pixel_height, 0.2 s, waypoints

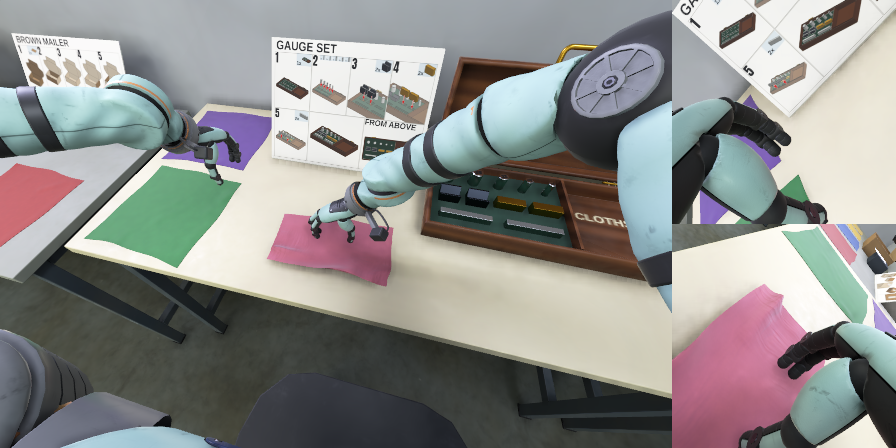R -20 482 327, 0 100 0, -97 0 23, 60, tips 13 3 104, 18 75 105, 3 75 105. L -234 362 417, 0 100 0, -24 0 -97, 56, tips 13 -5 104, 18 -73 105, 4 -74 105. Base. Head 14 46. Camera 514, -2 80 60, 100 3 0

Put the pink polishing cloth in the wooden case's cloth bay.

R331238018500499500501t500500500i500500500m500500500 L227168152500500500501t500500500i500500500m500500500 B500500500
